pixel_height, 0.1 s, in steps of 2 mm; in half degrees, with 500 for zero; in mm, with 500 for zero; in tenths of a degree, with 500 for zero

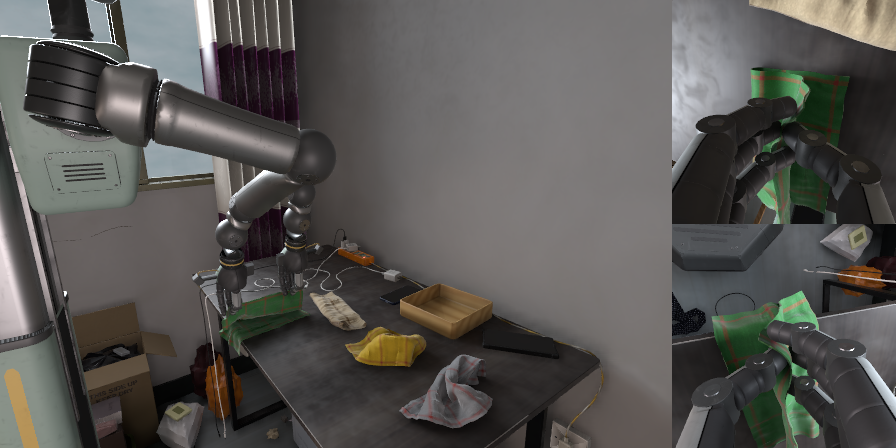R -300 446 921, -16 96 24, -52 -29 80, 0, tips 0 -5 145, 23 -3 145, 0 10 149, -23 -3 145. L -149 440 1025, -16 96 24, 52 29 -80, 0, tips 0 8 145, 23 0 145, 0 -8 149, -23 5 145. Base. Camera 1255, -1 23 97, 100 4 0

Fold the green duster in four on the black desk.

R233312399502500501500t500510495i500500500m500487495r500498499 L293293401502500500500t500493497i500500500m500512495r500499500 B500500500
